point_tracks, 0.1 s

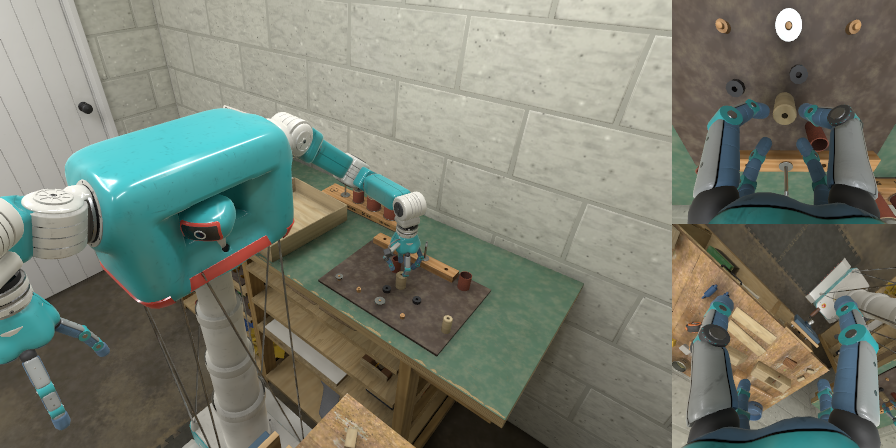R -365 194 506, -4 86 51, 68 -35 64, 126, tips 0 -73 123, 72 0 123, 0 72 123, -72 0 123. L 199 127 1222, 1 82 58, -100 4 -4, 47, tips 0 30 123, 30 0 123, 0 -30 124, -30 0 123. Base. Camera 901, -1 -82 -58
0: (2.8, 307.6, 0.445)
1: (-35.4, 419.9, 0.459)
2: (101.2, 348.1, 0.553)
3: (0.000, -0.073, 0.123)
4: (0.072, 0.000, 0.123)
5: (0.000, 0.072, 0.123)
6: (-0.072, 0.000, 0.123)
10: (405.5, 233.2, 1.153)
11: (390.8, 266.1, 1.221)
12: (413.0, 265.0, 1.224)
13: (0.000, 0.030, 0.123)
14: (0.030, 0.000, 0.123)
15: (0.000, -0.030, 0.124)
16: (-0.030, 0.000, 0.123)
base: (0.000, 0.000, 0.000)

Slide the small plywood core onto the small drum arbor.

10: (405.2, 235.3, 1.157)
11: (390.6, 267.9, 1.225)
12: (412.8, 266.9, 1.228)
